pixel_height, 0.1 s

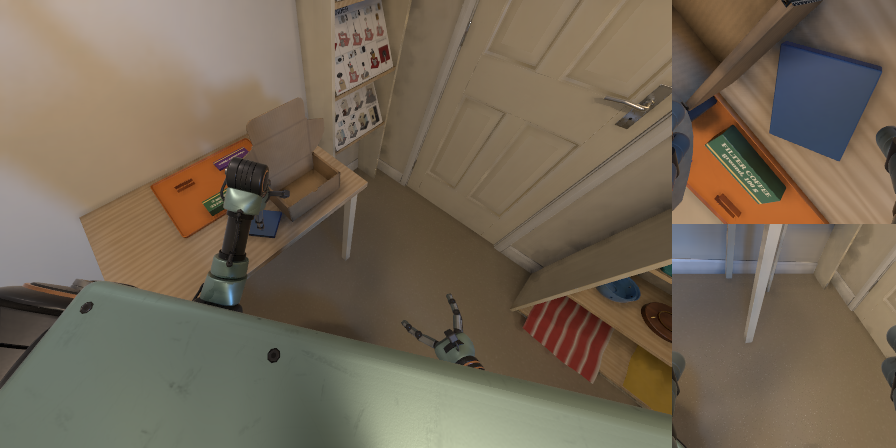R 268 686 125, -20 50 84, 87 -31 39, 126, tips 0 -75 146, 12 74 147, -12 74 147. L -229 561 422, -19 91 37, -2 38 -93, 125, tips 0 71 147, 12 -71 147, -12 -71 147. Base. Head 12 58. Camera 685, 0 85 53, 100 0 0

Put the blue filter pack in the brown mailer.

R428312000500500500500 L254213094480505496498t500498500i500502500m500502500 B500500500
